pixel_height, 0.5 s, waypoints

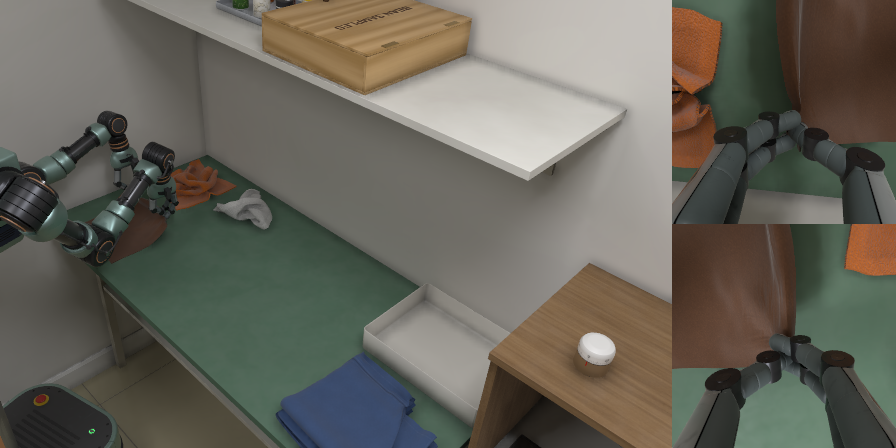R -493 1166 1669, -9 98 20, 74 -7 67, 0, tips 0 1 143, 12 -4 144, -12 4 147. L -624 1167 1808, 15 99 -4, -70 8 -71, 0, tips 0 13 143, 12 6 143, -12 4 144. Base. Camera 1243, 2 58 81, 100 -4 0

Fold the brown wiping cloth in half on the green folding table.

R163212079500500500500t500524484i500482489m500475485 L133187078t500477487i500515490m500518489 B497501500
